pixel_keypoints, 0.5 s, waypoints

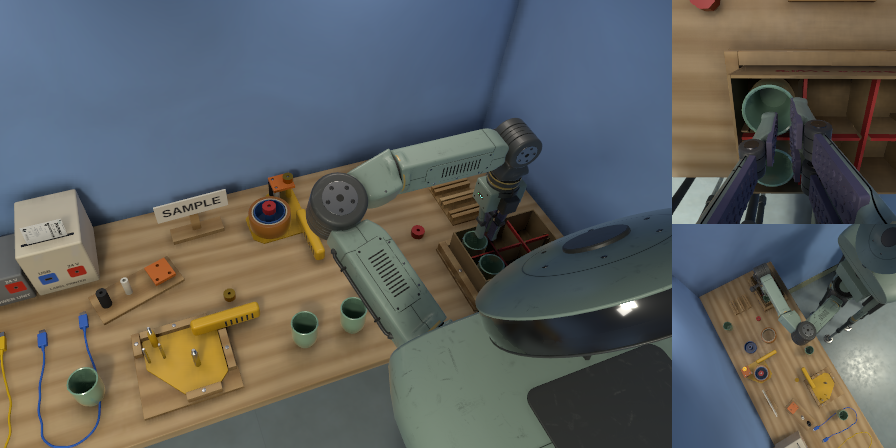R 321 12 1211, -3 65 76, 93 -25 25, 11. Base. Camera 1031, 3 -65 -76

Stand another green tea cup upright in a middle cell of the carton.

R585501425567562429585555432 B500500500
